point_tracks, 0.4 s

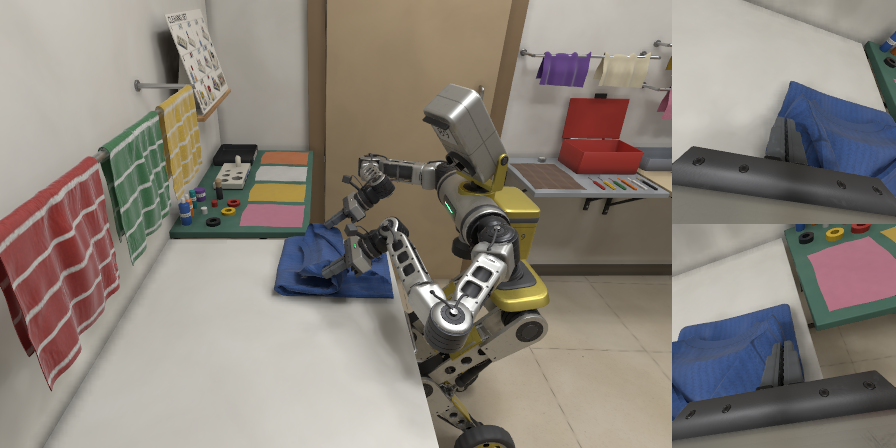R -22 0 1382, -80 55 24, -3 -43 90, 3. L -22 128 1144, -80 52 29, -3 -53 85, 2. Base. Camera 1526, 2 -88 -48
0: (358.5, 201.8, 1.354)
1: (328.2, 224.7, 1.372)
2: (328.1, 221.5, 1.393)
10: (363.8, 248.6, 1.109)
11: (326.5, 268.8, 1.154)
12: (326.7, 274.0, 1.135)
base: (0.000, 0.000, 0.000)

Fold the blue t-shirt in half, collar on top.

0: (358.7, 201.8, 1.354)
1: (328.3, 224.4, 1.373)
2: (328.2, 221.6, 1.391)
10: (364.0, 248.5, 1.109)
11: (326.7, 268.9, 1.153)
12: (326.8, 273.7, 1.135)
base: (-0.055, 0.000, 0.000)
